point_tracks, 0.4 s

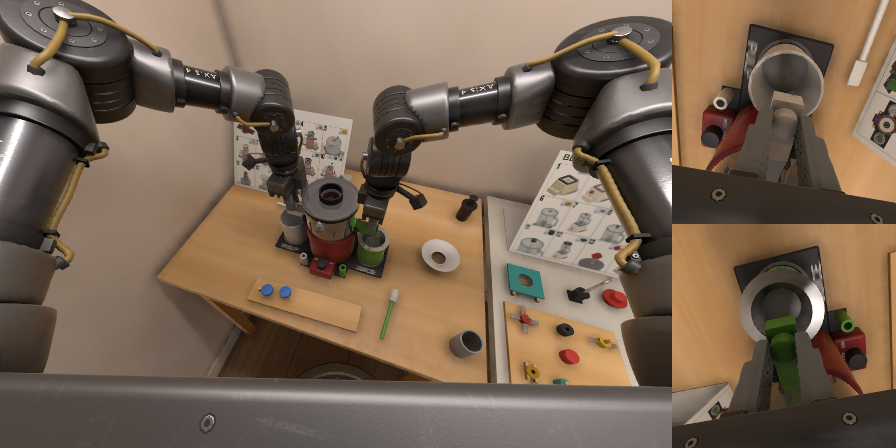R 95 -2 623, -1 59 80, -32 76 -57, 20. L -118 -58 665, 0 59 81, 32 -76 56, 20. Base. Head 1 53. Camera 669, 0 -60 -80
0: (379.3, 189.1, 0.527)
1: (373.8, 216.3, 0.635)
2: (370.2, 228.3, 0.612)
10: (284.3, 167.6, 0.568)
11: (294.6, 196.5, 0.676)
12: (288.5, 207.0, 0.654)
base: (0.000, 0.000, 0.000)
head: (0.018, 0.930)

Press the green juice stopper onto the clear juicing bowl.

0: (378.4, 192.9, 0.537)
1: (372.7, 220.8, 0.642)
2: (370.1, 229.5, 0.625)
10: (285.2, 171.7, 0.579)
11: (294.5, 201.1, 0.684)
12: (290.1, 208.6, 0.667)
